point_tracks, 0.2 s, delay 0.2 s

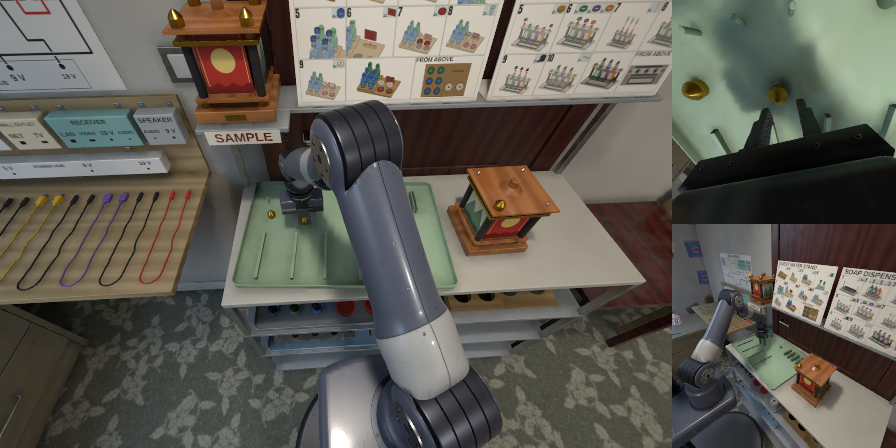R -90 -2 850, 0 62 79, 99 -10 7, 37. Base. Camera 691, 0 -62 -78
0: (300.2, 193.7, 0.756)
1: (294.4, 223.2, 0.848)
2: (313.9, 221.3, 0.852)
base: (0.000, 0.000, 0.000)

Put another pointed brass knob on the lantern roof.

0: (300.1, 189.6, 0.776)
1: (294.5, 218.8, 0.868)
2: (313.5, 216.9, 0.872)
